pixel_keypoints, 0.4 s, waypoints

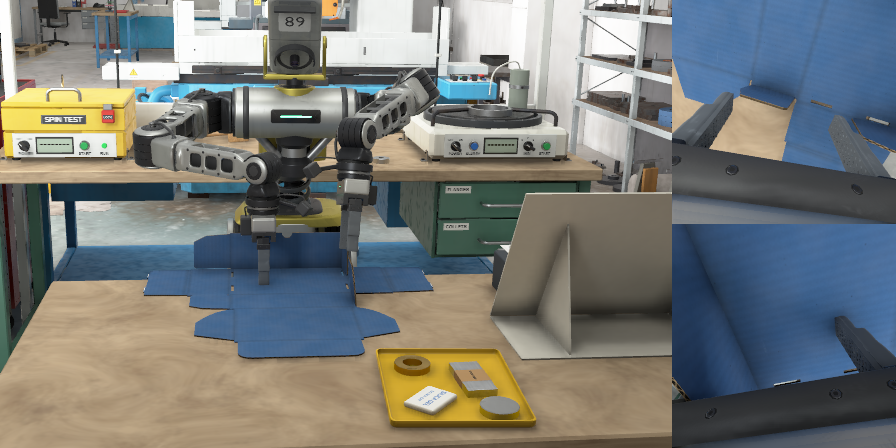R -147 94 1836, -2 97 23, 11 23 -97, 100. L 24 38 1724, -8 100 0, -11 -1 99, 100. Base. Camera 1433, 2 -97 -26

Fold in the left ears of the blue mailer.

R427489500426560503428590501 L516485495513577495521583495 B500500500
